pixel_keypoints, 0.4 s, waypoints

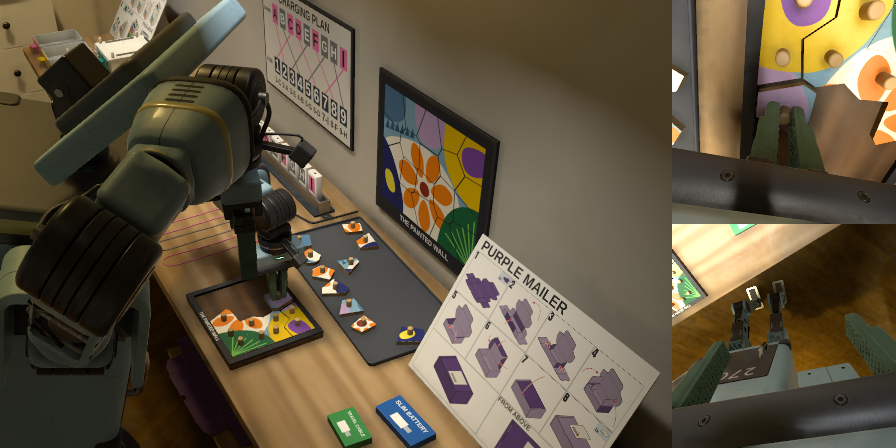R -122 25 1027, 1 84 54, 22 53 -82, 110. L -123 145 1668, 1 83 55, -90 24 -35, 11. Base. Camera 1873, 0 -84 -54

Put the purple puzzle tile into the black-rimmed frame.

R399407500 L441538501439608502449604501 B500500500
